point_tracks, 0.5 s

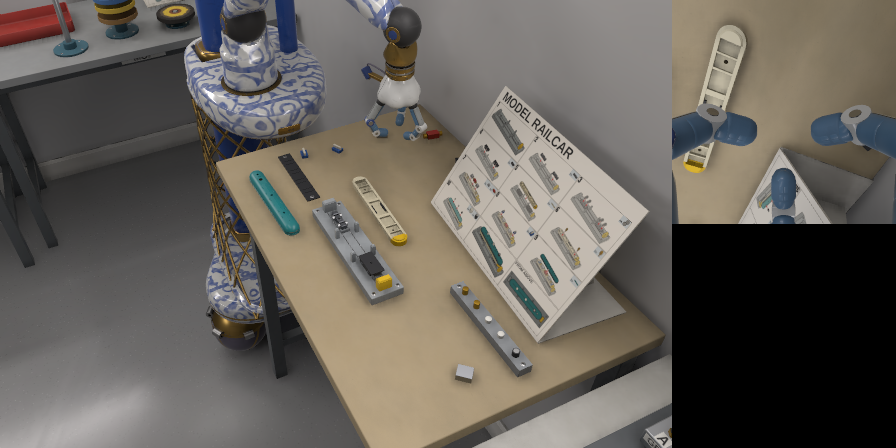R 133 -200 1417, 3 70 71, 96 -21 17, 41, tips 0 -28 133, 25 14 133, -25 14 133. Base. Camera 950, -3 -74 -67
0: (398.2, 84.8, 1.332)
1: (382.8, 134.4, 1.412)
2: (409.1, 129.2, 1.422)
3: (0.000, -0.028, 0.133)
4: (0.025, 0.014, 0.133)
5: (-0.025, 0.014, 0.133)
base: (0.000, 0.000, 0.000)

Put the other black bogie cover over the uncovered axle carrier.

0: (402.7, 84.6, 1.335)
1: (387.2, 134.2, 1.415)
2: (413.4, 128.7, 1.425)
